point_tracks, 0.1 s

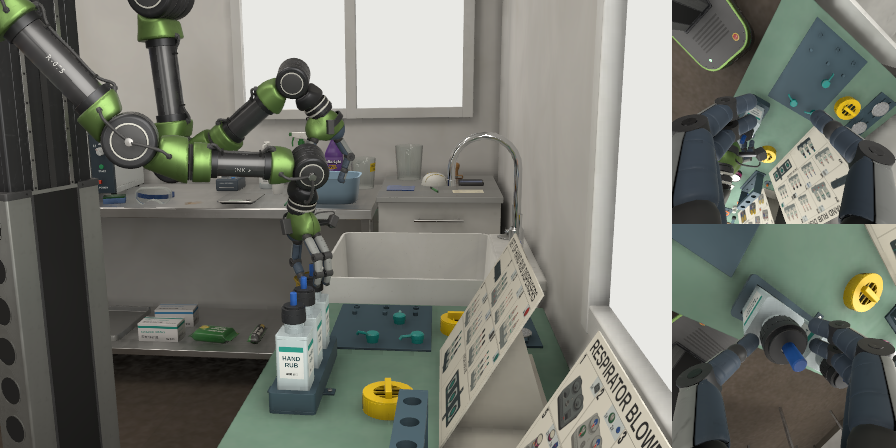R -48 115 1486, 19 98 -5, 53 -15 -83, 50, tips 0 -34 146, 12 33 147, -12 33 146. L -22 -105 1644, 2 98 20, 94 -9 33, 54, tips 0 36 145, 12 -35 146, -12 -35 146. Base. Camera 592, -2 -98 -20
0: (300.5, 221.9, 1.492)
1: (303.0, 280.5, 1.515)
2: (320.3, 277.7, 1.457)
3: (0.000, -0.034, 0.146)
4: (0.012, 0.033, 0.147)
5: (-0.012, 0.033, 0.146)
10: (324.1, 123.6, 1.620)
11: (340.7, 175.6, 1.657)
12: (309.9, 177.9, 1.632)
13: (0.000, 0.036, 0.145)
14: (0.012, -0.035, 0.146)
15: (-0.012, -0.035, 0.146)
base: (0.000, 0.000, 0.000)

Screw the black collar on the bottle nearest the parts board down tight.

0: (293.5, 223.6, 1.475)
1: (296.2, 282.5, 1.500)
2: (326.2, 275.5, 1.472)
5: (-0.012, 0.034, 0.146)
10: (324.0, 123.6, 1.620)
11: (340.8, 175.6, 1.657)
12: (309.8, 177.9, 1.632)
15: (-0.012, -0.036, 0.146)
